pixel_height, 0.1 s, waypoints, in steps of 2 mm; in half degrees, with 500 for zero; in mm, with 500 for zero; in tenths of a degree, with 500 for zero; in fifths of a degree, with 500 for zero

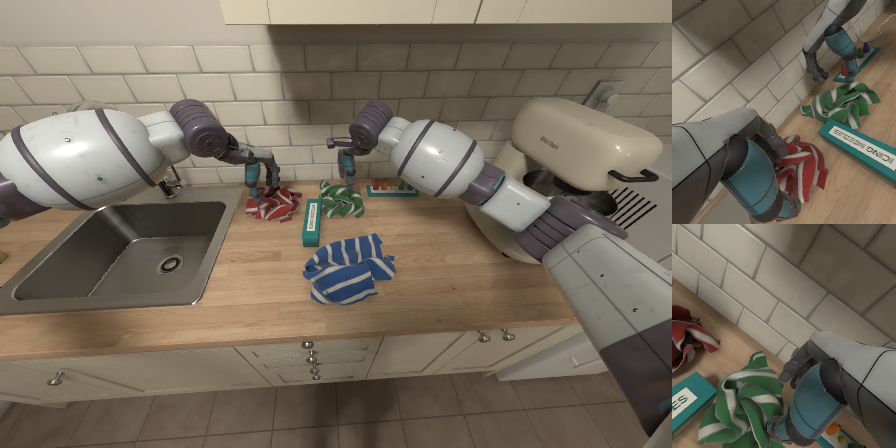R 38 433 651, -1 100 -1, -19 0 98, 55, tips 21 20 153, 30 96 155, 6 96 155. L -211 402 549, 0 100 1, -33 1 -94, 60, tips 21 -18 154, 30 -98 154, 6 -98 155. Base. Head -5 45. Camera 1448, 0 71 71, 100 0 0

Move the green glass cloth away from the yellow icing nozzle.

R344179505500498500499t500500500i500500500m500500500 L262189524500499500499t500499500i500501500m500501500 B500500500
